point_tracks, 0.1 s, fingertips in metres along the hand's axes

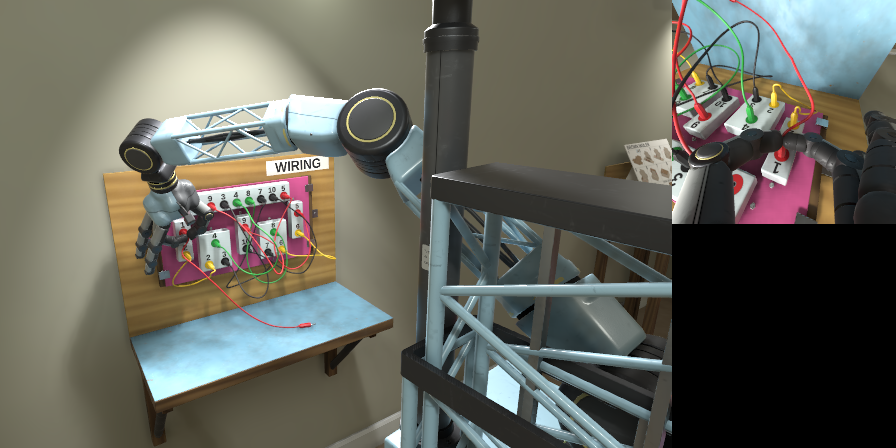R -356 36 1091, 4 68 73, -79 47 -39, 0, tips 0 -13 158, 30 109 169, 0 8 160, -30 108 170. Base. Camera 1342, -1 -96 -29
0: (171.5, 202.4, 1.003)
1: (190.7, 236.0, 1.094)
2: (183.0, 240.0, 1.087)
3 thumb: (0.000, -0.013, 0.158)
4 index: (0.030, 0.109, 0.169)
5 middle: (0.000, 0.008, 0.160)
6 ring: (-0.030, 0.108, 0.170)
base: (0.000, 0.000, 0.000)

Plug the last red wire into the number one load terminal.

0: (171.5, 202.7, 1.013)
1: (190.4, 236.0, 1.105)
2: (182.9, 239.9, 1.097)
3 thumb: (0.000, -0.009, 0.156)
4 index: (0.030, 0.114, 0.166)
5 middle: (0.000, 0.003, 0.158)
6 ring: (-0.030, 0.113, 0.166)
